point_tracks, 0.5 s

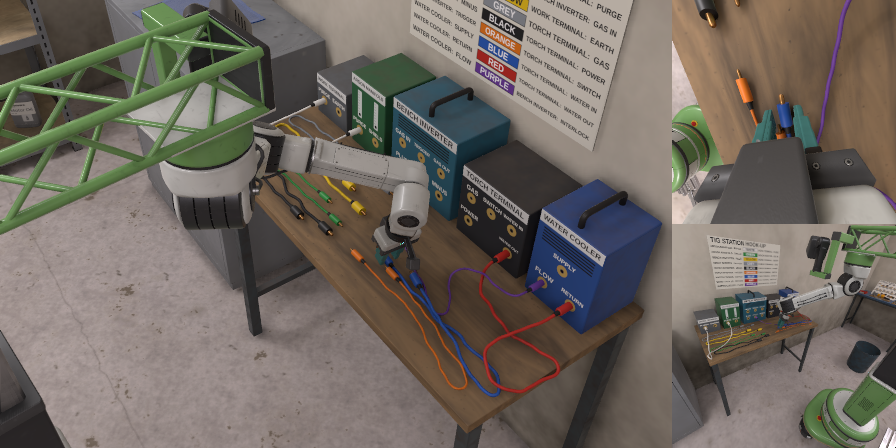R 119 71 1727, -15 47 87, 88 -34 33, 28. Base. Camera 2085, -2 -73 -68
0: (398.0, 229.6, 1.623)
1: (377.5, 257.4, 1.719)
2: (395.3, 250.1, 1.736)
base: (0.000, 0.000, 0.000)

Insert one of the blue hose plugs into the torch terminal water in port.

0: (397.8, 233.4, 1.631)
1: (378.0, 260.7, 1.727)
2: (394.7, 253.8, 1.742)
